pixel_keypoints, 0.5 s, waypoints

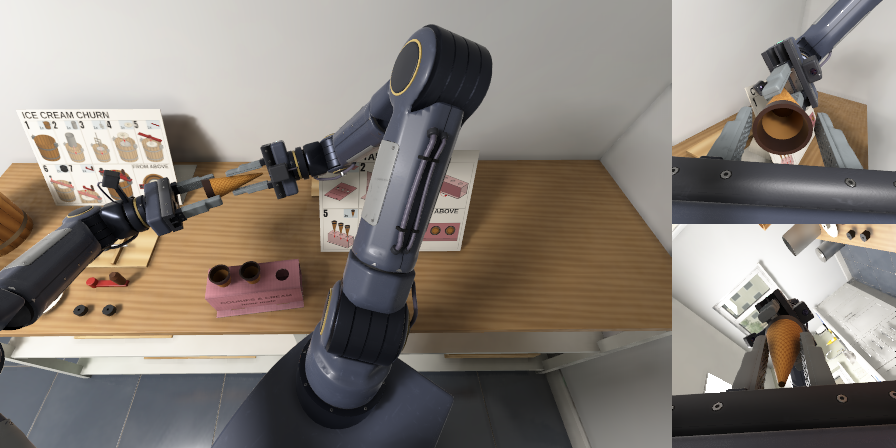R -210 -88 632, -96 28 -6, 24 90 37, 30. L -254 -69 618, 91 -35 24, 42 70 -58, 59. Base. Head -55 55. Camera 1593, 0 -58 -82

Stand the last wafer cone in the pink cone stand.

R454413500396421502404451498 L315478499379466502373433497 B500500500 E501500
